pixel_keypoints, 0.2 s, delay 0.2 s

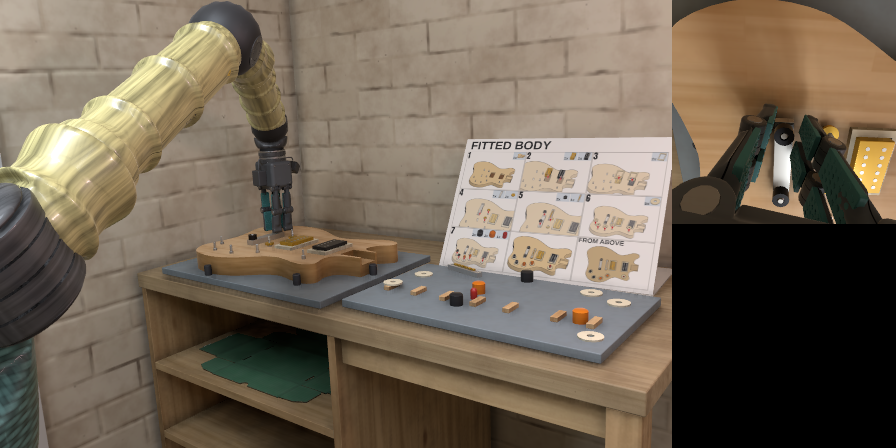R -138 -3 1517, 6 98 19, 58 12 -81, 27. Camera 1257, -6 -98 -20

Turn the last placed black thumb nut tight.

R437423500431498489451496512
